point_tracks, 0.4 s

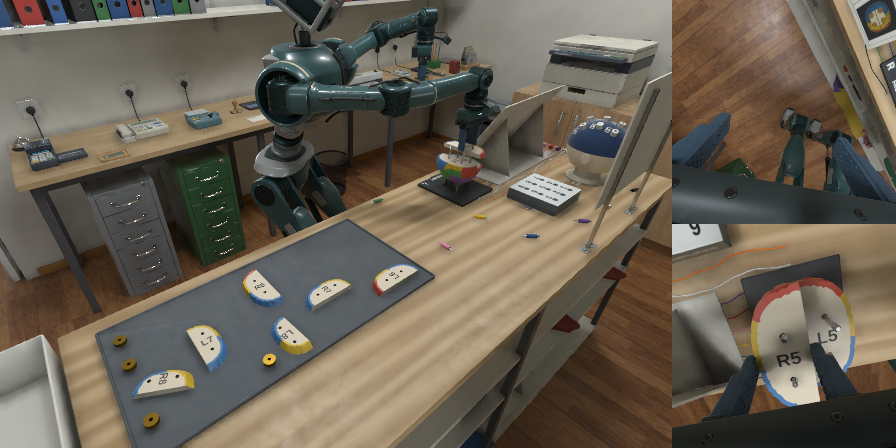R 431 -260 1250, 2 83 55, -78 36 -51, 56. L 329 -562 1472, 2 83 56, -12 55 -82, 110. Base. Camera 642, -2 -83 -56
0: (473.2, 106.9, 1.184)
1: (473.5, 140.8, 1.269)
2: (459.5, 146.5, 1.230)
10: (423.5, 43.5, 1.405)
11: (421.2, 81.6, 1.418)
12: (419.1, 73.6, 1.525)
base: (0.000, 0.000, 0.000)

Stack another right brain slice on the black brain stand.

0: (471.3, 116.2, 1.200)
1: (470.9, 149.4, 1.283)
2: (458.8, 154.6, 1.249)
10: (423.6, 43.5, 1.405)
11: (421.3, 81.7, 1.418)
12: (419.2, 73.6, 1.525)
